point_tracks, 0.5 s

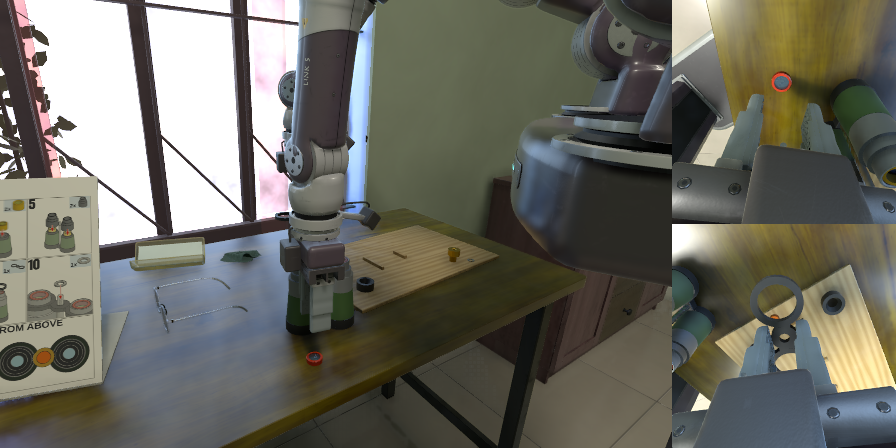R -67 -28 757, -2 94 33, -28 -32 91, 22. L -30 128 549, -3 94 33, -36 -32 88, 37. Base. Camera 382, 3 -94 -33
0: (300.3, 147.6, 0.718)
1: (303.3, 211.9, 0.738)
2: (299.1, 205.8, 0.777)
10: (314.7, 234.2, 0.510)
11: (308.0, 302.3, 0.574)
12: (320.4, 323.2, 0.524)
base: (0.000, 0.000, 0.000)

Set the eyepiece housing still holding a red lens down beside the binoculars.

0: (300.4, 147.5, 0.718)
1: (302.2, 210.1, 0.748)
2: (300.2, 207.2, 0.766)
10: (335.9, 168.4, 0.556)
11: (329.1, 237.4, 0.625)
12: (339.1, 253.2, 0.565)
